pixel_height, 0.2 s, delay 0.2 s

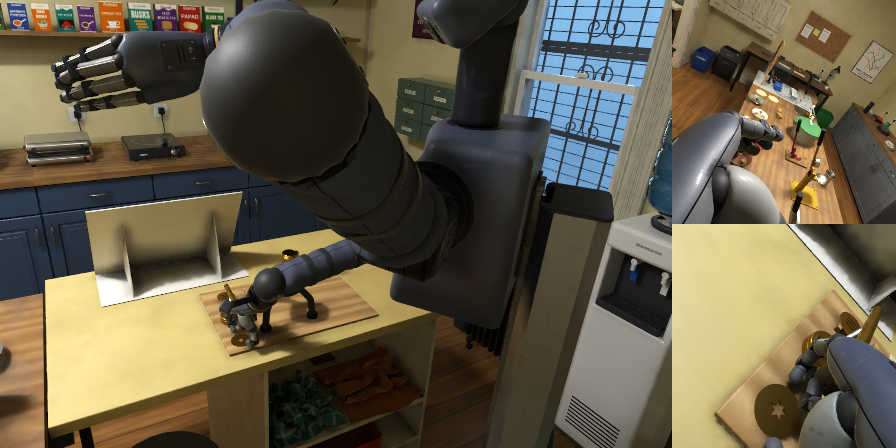R -201 746 1000, 0 100 0, -68 0 73, 35, tips 15 12 111, 15 81 112, 6 44 74, -9 40 66, -21 39 60. L -270 79 622, -76 37 53, 60 9 79, 96, tips 15 12 123, 21 -106 124, 4 -106 125, -13 -107 122, -28 -104 102. Base. Camera 760, 2 39 92, 100 -4 0

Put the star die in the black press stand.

R240340006500500500500t500500500i500500500m500500499r500500500l500500500 L111073681 B500500500
